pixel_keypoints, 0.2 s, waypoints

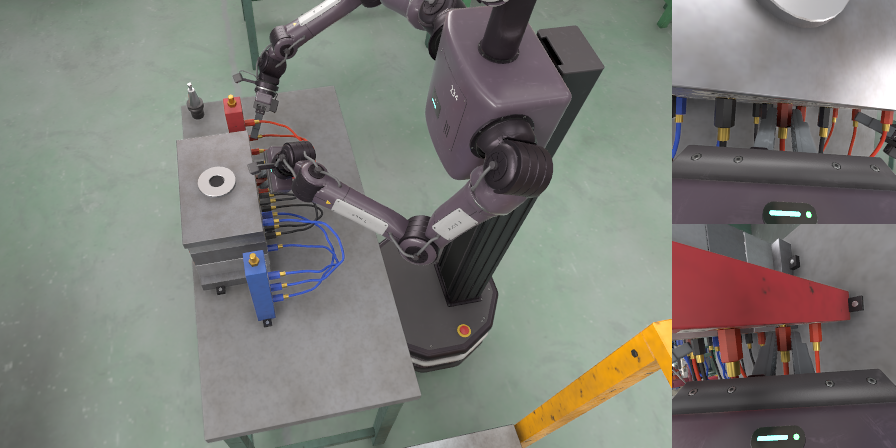R -242 -266 1601, -27 95 16, -14 -20 97, 16. L -191 -114 1429, -50 21 84, -17 -98 14, 16. Base. Camera 1348, 1 -53 -85

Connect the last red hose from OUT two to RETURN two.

R424307501413366505413367495 L440416501420431499422441501 B500500500
